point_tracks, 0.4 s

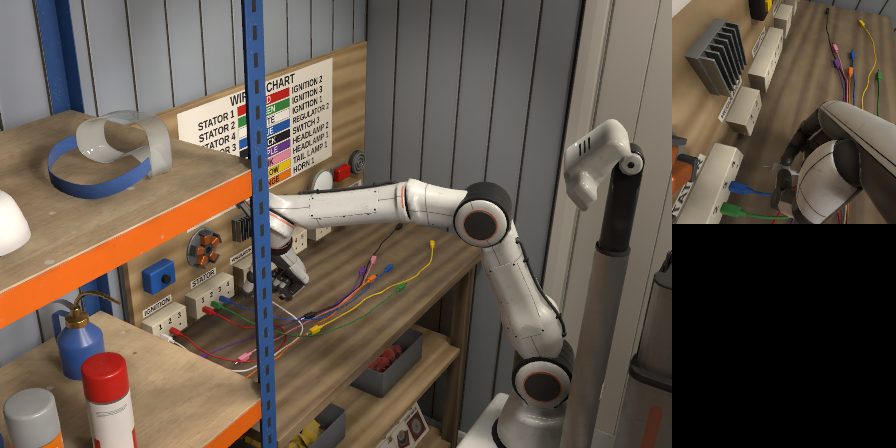R -188 167 1782, -53 76 37, 60 2 80, 0, tips 23 53 154, 26 81 157, 9 64 89, -15 61 80, -31 59 72. Base. Camera 1011, 1 -89 -45
0: (279.4, 256.8, 1.737)
1: (250.2, 296.1, 1.774)
2: (256.1, 295.6, 1.790)
3: (0.023, 0.053, 0.154)
4: (0.026, 0.081, 0.157)
5: (0.009, 0.064, 0.089)
6: (-0.015, 0.061, 0.080)
7: (-0.031, 0.059, 0.072)
base: (0.000, 0.000, 0.000)

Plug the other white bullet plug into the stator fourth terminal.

0: (269.6, 260.8, 1.755)
1: (239.6, 300.5, 1.783)
2: (245.1, 300.1, 1.800)
3: (0.027, 0.074, 0.143)
4: (0.030, 0.061, 0.145)
6: (-0.015, 0.061, 0.079)
7: (-0.030, 0.059, 0.073)
